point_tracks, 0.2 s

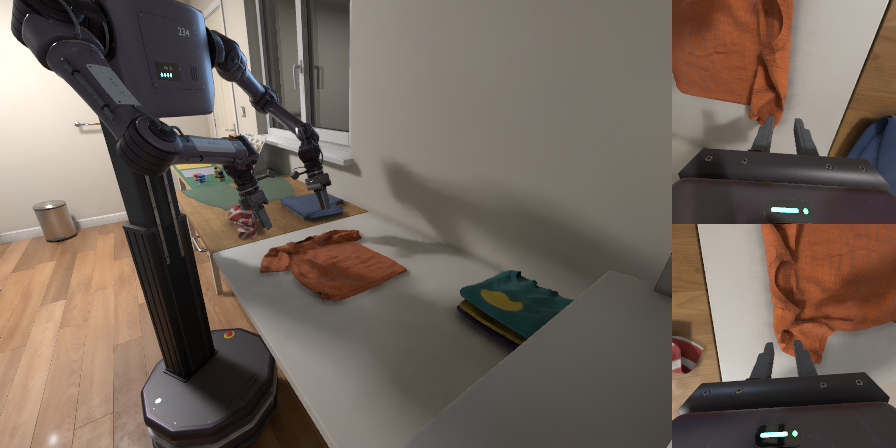R -231 2 1004, 33 86 38, 55 15 -82, 28. L -43 -68 1164, 27 94 19, -53 -2 85, 28. Base. Camera 1305, -1 -92 -39
0: (249.5, 190.9, 0.959)
1: (262.8, 222.4, 1.024)
2: (268.0, 224.7, 0.984)
10: (315.0, 174.9, 1.141)
11: (320.8, 205.4, 1.184)
12: (327.1, 205.0, 1.143)
base: (0.000, 0.000, 0.000)

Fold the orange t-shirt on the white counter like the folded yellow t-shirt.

0: (249.5, 190.7, 0.958)
1: (262.9, 222.3, 1.024)
2: (268.1, 224.6, 0.984)
10: (315.1, 174.9, 1.141)
11: (321.0, 205.5, 1.184)
12: (327.3, 205.1, 1.143)
